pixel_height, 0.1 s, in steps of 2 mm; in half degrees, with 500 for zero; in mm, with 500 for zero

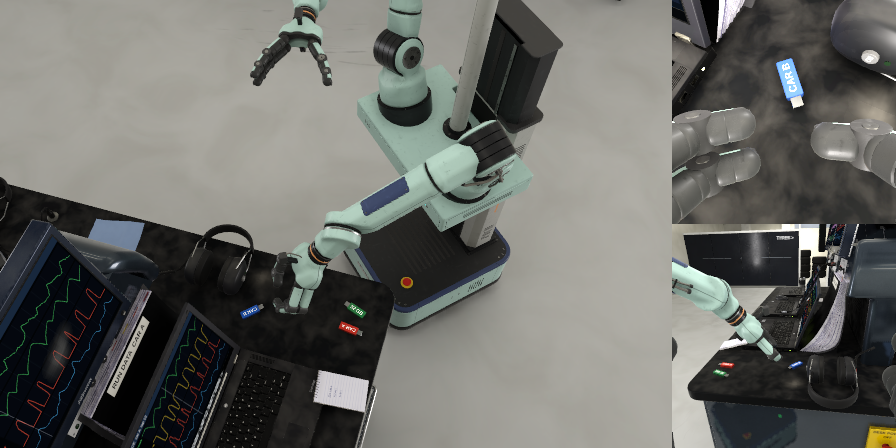R -127 1233 1130, -15 7 -99, -98 8 15, 152, tips 0 -92 177, 15 90 178, -15 90 178. L -162 1489 651, -58 79 -21, -25 7 97, 35, tips 0 29 159, 15 -28 160, -15 -28 160. Camera 2546, -1 87 50, 100 1 0

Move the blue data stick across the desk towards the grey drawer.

R291076656 L272291525501504496500t500501500i500501500m500501500
